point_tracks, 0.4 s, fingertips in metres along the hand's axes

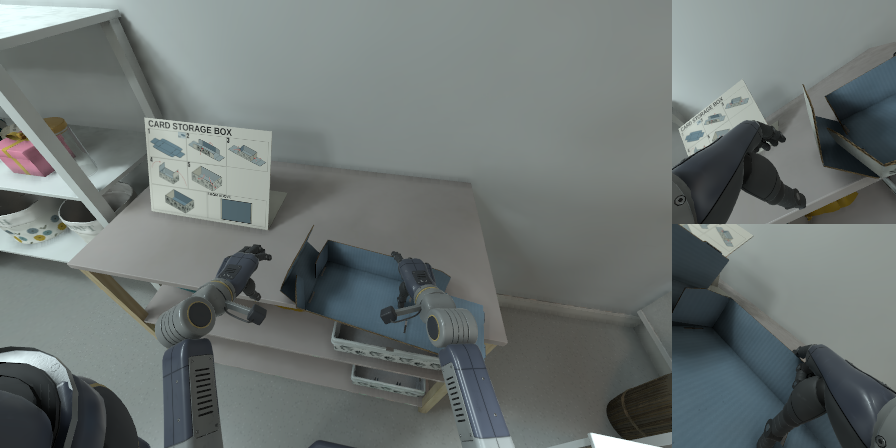R 160 143 734, -11 32 94, -6 -95 31, 83, tips 16 -19 119, 16 114 120, 6 43 74, -10 40 66, -22 39 59. L -181 129 684, 15 36 92, -14 93 -34, 83, tips 15 0 126, 21 -97 126, 4 -99 125, -13 -98 121, -27 -98 106. Base. Camera 1463, 0 -70 -72
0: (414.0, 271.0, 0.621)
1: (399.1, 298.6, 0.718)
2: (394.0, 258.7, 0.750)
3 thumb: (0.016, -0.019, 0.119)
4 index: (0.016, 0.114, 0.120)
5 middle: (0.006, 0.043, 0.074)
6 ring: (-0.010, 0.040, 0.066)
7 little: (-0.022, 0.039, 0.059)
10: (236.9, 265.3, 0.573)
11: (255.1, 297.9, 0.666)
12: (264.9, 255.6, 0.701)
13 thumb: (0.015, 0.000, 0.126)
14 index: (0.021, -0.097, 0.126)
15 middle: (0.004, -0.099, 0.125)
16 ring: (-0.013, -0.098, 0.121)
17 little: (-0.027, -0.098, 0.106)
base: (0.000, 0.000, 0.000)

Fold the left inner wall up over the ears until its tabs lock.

0: (411.4, 274.7, 0.633)
1: (397.0, 300.0, 0.729)
2: (392.0, 266.9, 0.759)
3 thumb: (0.018, -0.016, 0.121)
4 index: (0.016, 0.091, 0.127)
5 middle: (0.007, 0.044, 0.075)
6 ring: (-0.011, 0.042, 0.069)
7 little: (-0.021, 0.039, 0.059)
10: (246.1, 271.7, 0.564)
11: (262.3, 298.8, 0.663)
12: (268.6, 263.5, 0.691)
13 thumb: (0.015, 0.003, 0.125)
15 middle: (0.004, -0.097, 0.126)
16 ring: (-0.013, -0.097, 0.121)
